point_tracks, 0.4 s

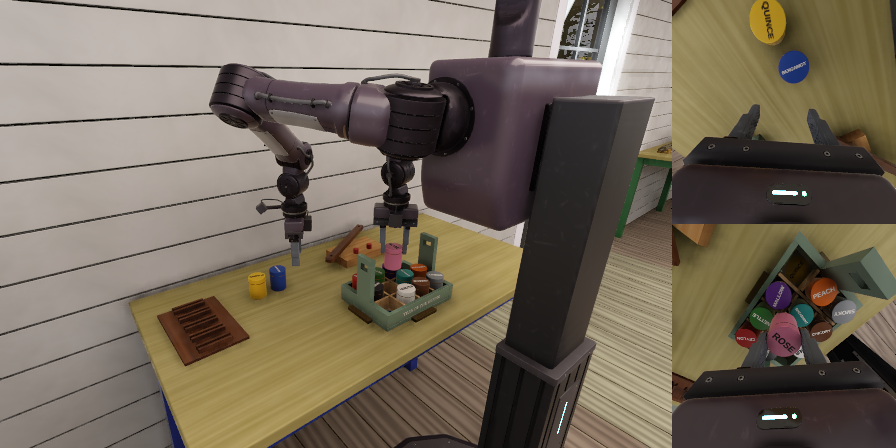R 154 65 999, 1 93 37, 99 5 -14, 46. L -110 87 1046, 1 93 37, -3 -37 93, 68. Base. Camera 575, 0 -93 -37
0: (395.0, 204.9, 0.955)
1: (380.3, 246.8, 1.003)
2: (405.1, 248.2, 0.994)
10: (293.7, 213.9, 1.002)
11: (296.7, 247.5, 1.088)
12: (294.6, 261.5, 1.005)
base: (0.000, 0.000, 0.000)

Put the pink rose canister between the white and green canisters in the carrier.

0: (392.8, 221.9, 0.936)
1: (379.0, 263.9, 0.984)
2: (402.0, 265.3, 0.976)
10: (273.1, 219.2, 1.019)
11: (279.9, 251.7, 1.104)
12: (271.1, 265.9, 1.022)
